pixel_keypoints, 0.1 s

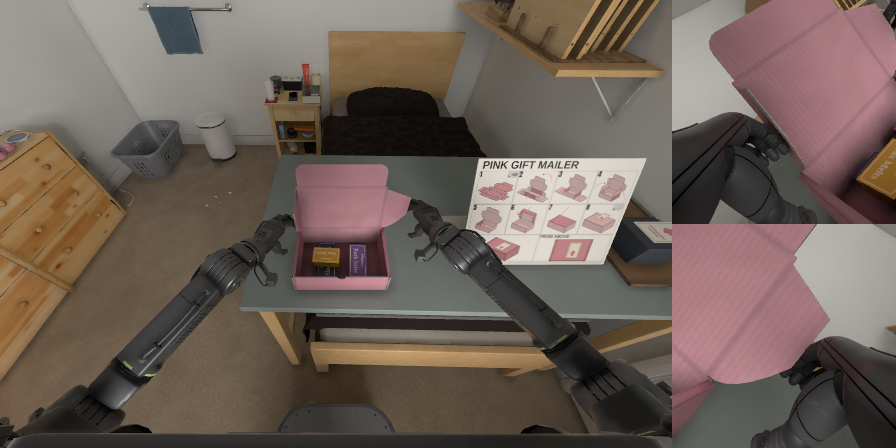R 200 -6 692, -21 16 96, -17 -98 13, 58, tips 13 4 105, 17 75 105, 4 75 105, -11 75 102, -23 76 91. L -123 37 656, 28 19 94, -30 95 -10, 58, tips 12 -4 105, 17 -73 105, 4 -75 105, -10 -75 102, -23 -76 92. Base. Head 0 50. Camera 1441, 0 -64 -77

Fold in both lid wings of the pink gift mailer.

R595482499573518499567473500t500500499i501501500m500500500r500500500l500500500 L430508499450542499460496500t500500500i502498500m500500500r500501500l500500500 B500500500
